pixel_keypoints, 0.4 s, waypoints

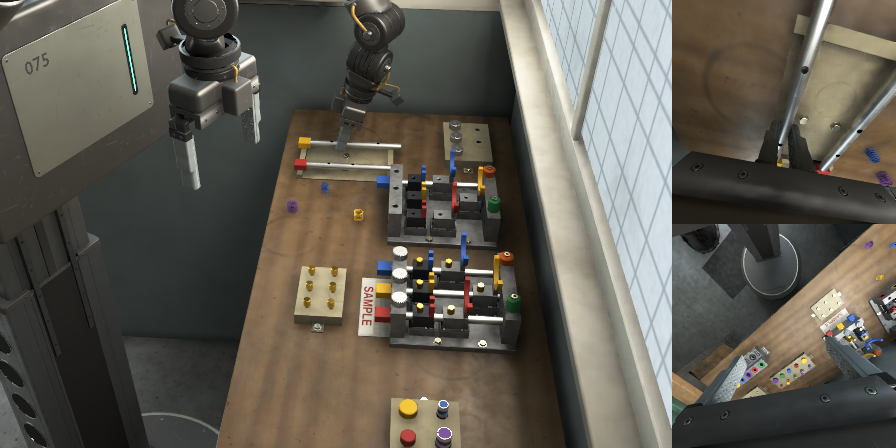R -144 -87 992, 0 78 63, 53 -54 65, 110. L 12 -177 1706, -27 73 62, -8 63 -77, 14. Base. Camera 964, 0 -78 -63

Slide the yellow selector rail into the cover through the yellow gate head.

R376268500 L519292487504367490504359484 B500500500
